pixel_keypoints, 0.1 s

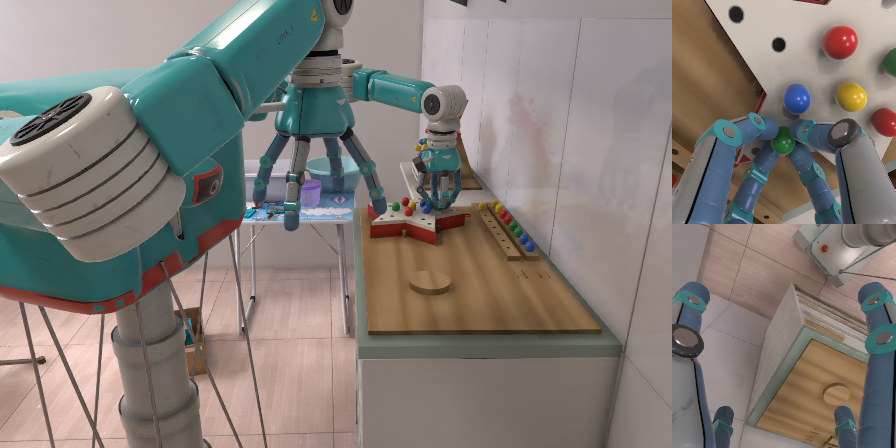R -21 -29 609, 2 93 36, 33 -34 88, 126, tips 0 -73 123, 72 0 123, 0 72 123, -72 0 123. L 220 -45 1158, 2 93 36, -100 5 -8, 16, tips 0 14 123, 15 0 123, 0 -15 123, -15 0 123. Base. Camera 436, -2 -93 -36

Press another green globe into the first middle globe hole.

R477299500 L606376499593458498613457499t500504500i504500500m500497500r497500500 B500500500
